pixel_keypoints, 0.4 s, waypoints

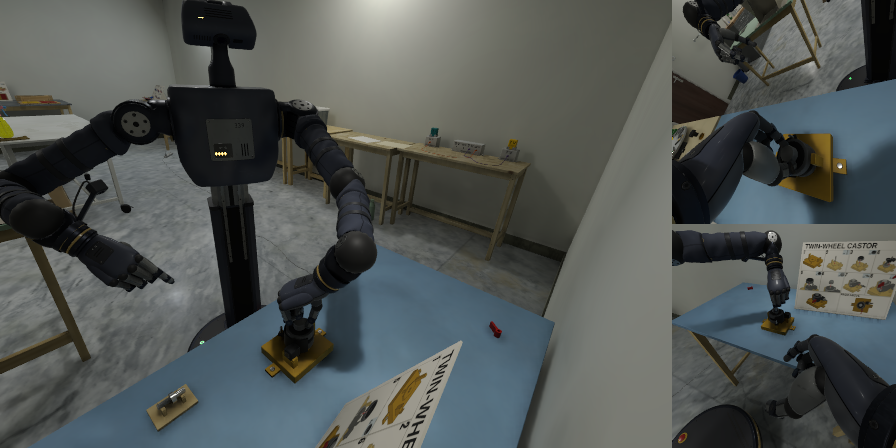R -390 107 658, 31 50 81, 82 29 -50, 45, tips 15 5 124, 15 88 125, 6 43 74, -10 40 66, -21 39 59. L -77 206 631, -5 90 44, 99 11 -10, 10, tips 15 -29 124, 15 -64 125, 7 -45 63, -10 -42 56, -22 -41 51. Base. Camera 549, 5 -90 -44

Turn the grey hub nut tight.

R272534500t500500500i500500500m500501499r500500500l501500500 L463573502468645500459641502t500488497i501512496m500500500r500500500l501500501 B500500500
